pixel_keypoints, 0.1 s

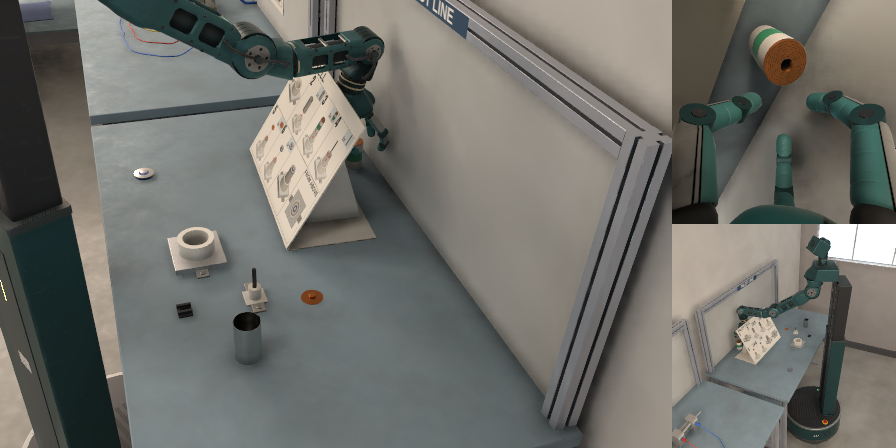R 75 -190 1658, 33 65 68, 89 -46 1, 54, tips 0 -35 153, 30 18 152, -30 18 152. Base. Camera 887, 4 -82 -58

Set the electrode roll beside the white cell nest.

R515317500516389499546364500i500500501m500500501 B500500500
